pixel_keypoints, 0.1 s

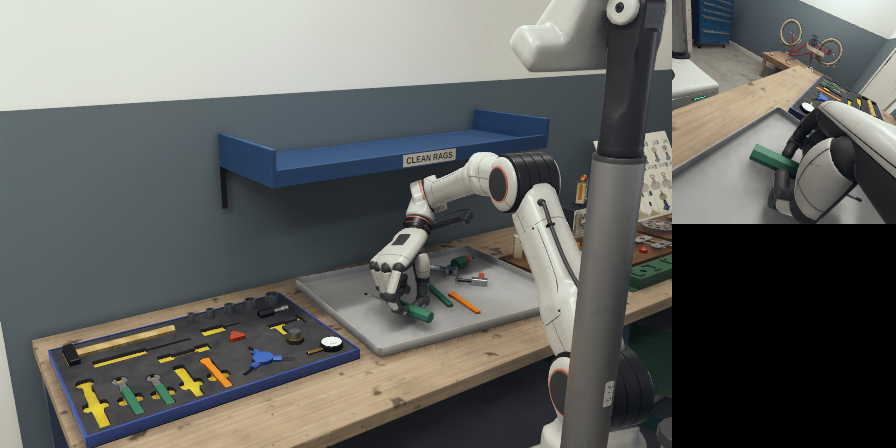R 162 200 1379, 9 100 2, -71 8 -70, 8, tips 25 46 154, 25 86 156, 9 64 89, -14 60 80, -31 60 72. Base. Camera 1436, -1 -96 -29

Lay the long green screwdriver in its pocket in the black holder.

R557548492564628490558630494t501507497i501493497m500500500r500500500l500500500 B500500500
